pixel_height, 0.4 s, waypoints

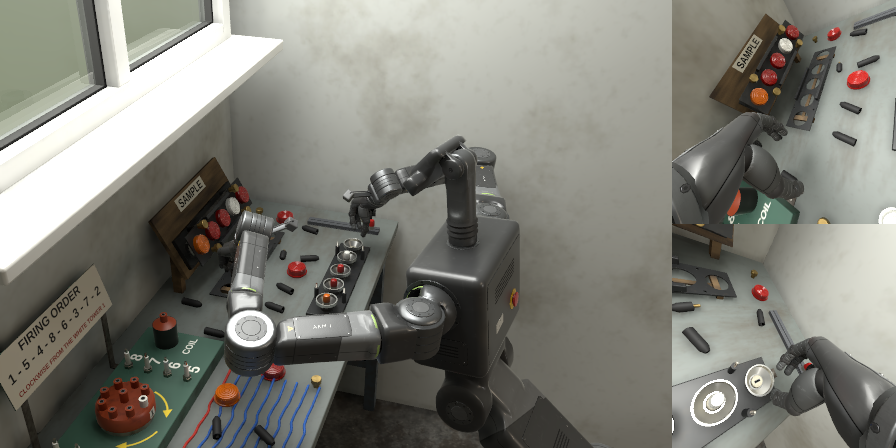R 93 1048 1754, -2 100 0, -39 -1 92, 29, tips 15 25 124, 24 69 125, 6 69 125, -10 40 66, -22 39 60. L -202 978 1398, 0 100 0, 53 0 -85, 74, tips 15 -2 124, 24 -91 125, 6 -91 125, -10 -40 66, -21 -39 60. Base. Camera 1132, 1 51 86, 100 -2 0

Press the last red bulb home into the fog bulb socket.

R368214082499552498501t500500500i500500500m500500500r500500499l500500500 L243276154500500500501t500500500i500500500m500500500r500500500l500500500 B500500500
